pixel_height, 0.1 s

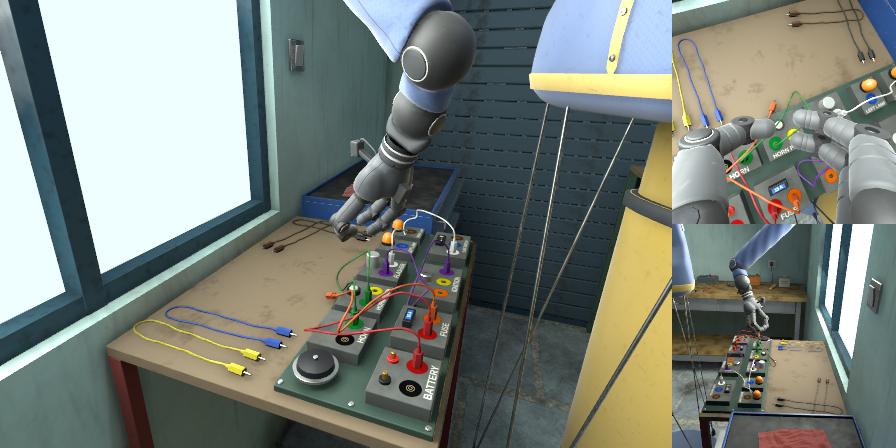R 44 281 697, -29 87 41, 76 -6 65, 18, tips 0 -21 159, 15 20 160, -15 19 160. Base. Camera 453, 0 36 93, 100 -1 0

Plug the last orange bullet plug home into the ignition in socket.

R338236157519479503501i500500499m500501500 B500500500
